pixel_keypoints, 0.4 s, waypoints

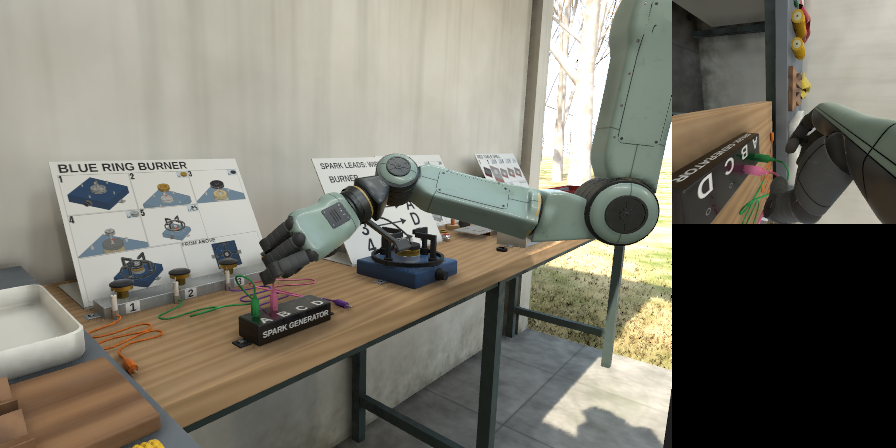R -100 84 688, -75 59 30, -33 6 -94, 23, tips 22 26 130, 23 85 131, 8 52 87, -13 50 76. Camera 1152, 0 -99 -17

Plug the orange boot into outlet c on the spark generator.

R452441439425536457397542428t498485518i497514517m500500502r500499503
